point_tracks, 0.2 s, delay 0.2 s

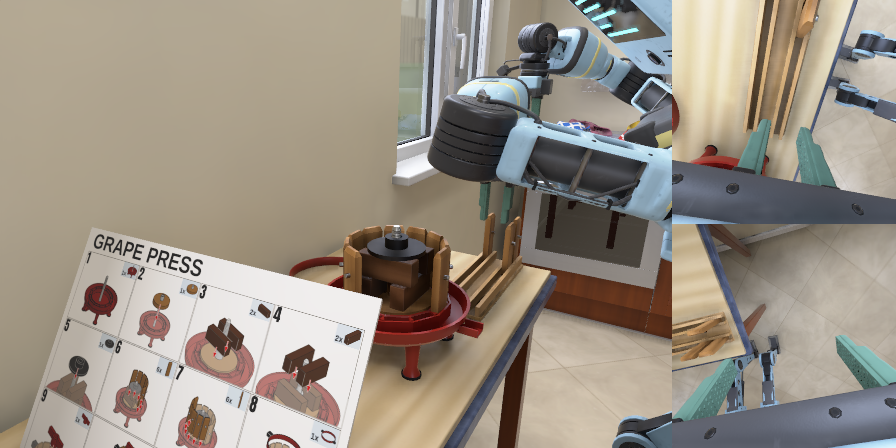R 493 -254 1245, 1 95 31, 57 -26 78, 110. L 312 -17 955, 0 95 30, 82 17 -54, 30. Base. Camera 1264, -1 -95 -31
0: (532.5, 75.2, 1.207)
1: (520.1, 126.7, 1.194)
2: (533.4, 121.6, 1.295)
10: (499.5, 153.5, 0.918)
11: (506.3, 216.2, 0.941)
12: (480.9, 212.1, 0.968)
base: (0.000, 0.000, 0.000)

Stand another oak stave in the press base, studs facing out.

0: (532.4, 75.4, 1.208)
1: (520.0, 126.8, 1.194)
2: (533.3, 121.7, 1.296)
10: (513.0, 158.2, 1.003)
11: (519.1, 215.5, 1.027)
12: (495.4, 211.9, 1.054)
